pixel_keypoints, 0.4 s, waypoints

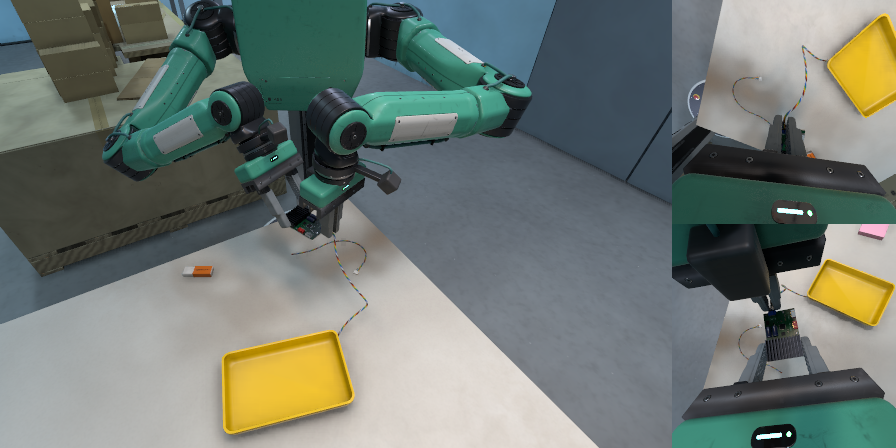R -76 -21 683, 43 85 30, -62 53 -59, 50. L -10 6 656, -7 71 70, -64 51 -57, 7. Camera 617, 0 -74 -67

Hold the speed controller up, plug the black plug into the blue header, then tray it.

R427395500469469496447494505 L498423499485516489503494508
